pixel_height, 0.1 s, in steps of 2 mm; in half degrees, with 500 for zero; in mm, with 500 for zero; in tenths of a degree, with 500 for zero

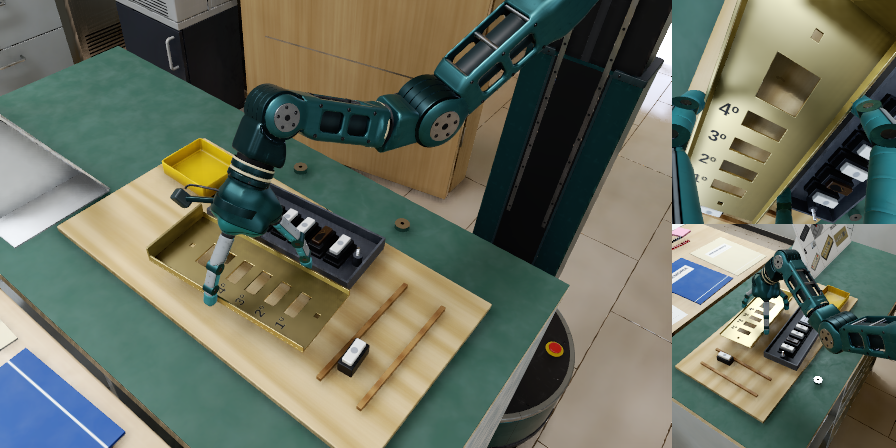R -102 673 599, 0 100 1, 55 -1 83, 148, tips 0 -91 148, 70 40 153, -72 42 151. Base. Camera 1591, 3 70 71, 100 -4 0

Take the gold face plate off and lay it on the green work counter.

R249271447499500501491t501516505i495489503m501492501
